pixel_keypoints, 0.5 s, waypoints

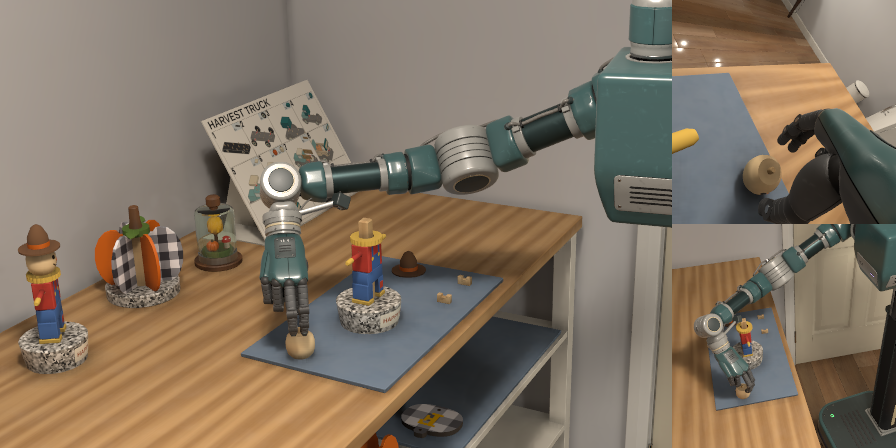R -64 155 1709, 5 93 36, 6 35 -93, 63, tips 15 8 125, 24 86 125, 6 85 125, -10 40 66, -22 39 59. Base. Camera 816, -5 -94 -35

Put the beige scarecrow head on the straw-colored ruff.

R458553502461634504463669501t500501500i499500500m500500500r500500500l501500499 B500500500
